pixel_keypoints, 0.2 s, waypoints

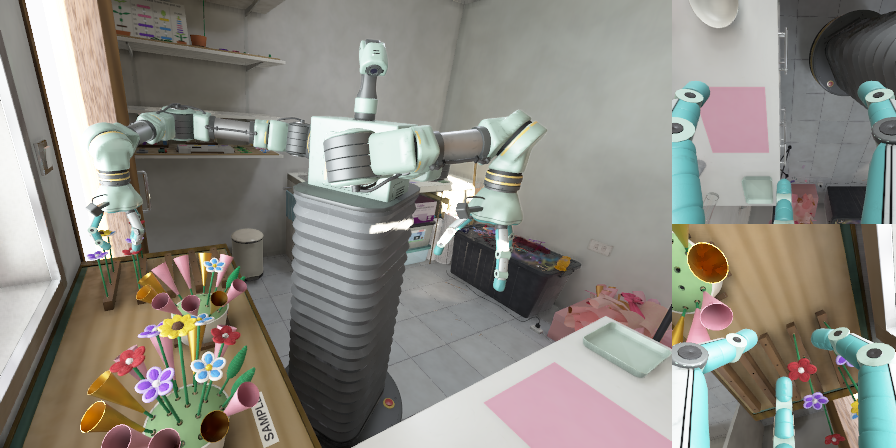R -524 44 773, -9 93 36, -90 -23 37, 59, tips 0 -37 147, 33 19 147, -33 19 146. L 287 74 618, -8 93 36, -85 -25 46, 142, tips 0 82 147, 71 -41 147, -71 -41 147. Base. Camera 591, 8 -93 -36

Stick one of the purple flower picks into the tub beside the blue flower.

R263459524283533522261520524t500500500i500500500m500499500 L658468500602537500688574500 B500500500
